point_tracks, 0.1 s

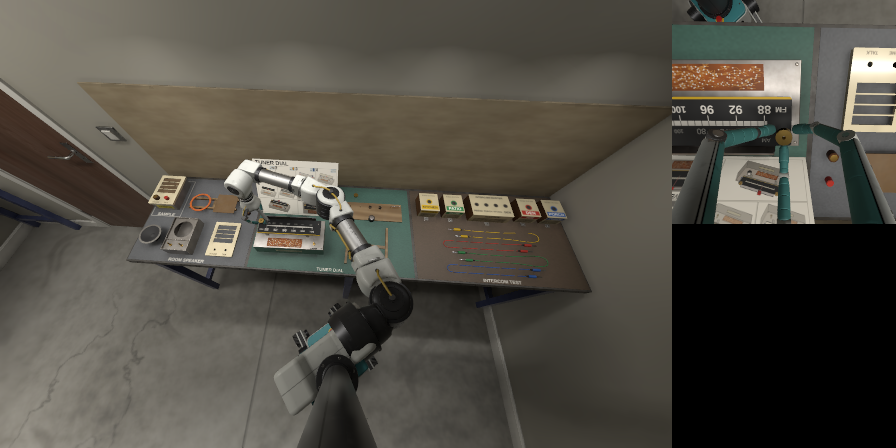R -366 -17 1096, 0 46 89, -84 -48 25, 29, tips 0 -21 200, 18 10 200, -18 10 199. Base. Head -35 62. Camera 1081, 0 -46 -89
0: (252.2, 206.6, 0.989)
1: (264.0, 222.0, 1.090)
2: (256.5, 217.2, 1.102)
3: (0.000, -0.021, 0.200)
4: (0.018, 0.010, 0.200)
5: (-0.018, 0.010, 0.199)
base: (0.000, 0.000, 0.000)
head: (-0.606, 1.084)

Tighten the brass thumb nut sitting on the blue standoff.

0: (252.2, 206.6, 0.990)
1: (263.8, 221.9, 1.090)
2: (256.7, 217.4, 1.102)
3: (0.000, -0.018, 0.200)
4: (0.015, 0.009, 0.200)
5: (-0.016, 0.009, 0.199)
head: (-0.603, 1.085)
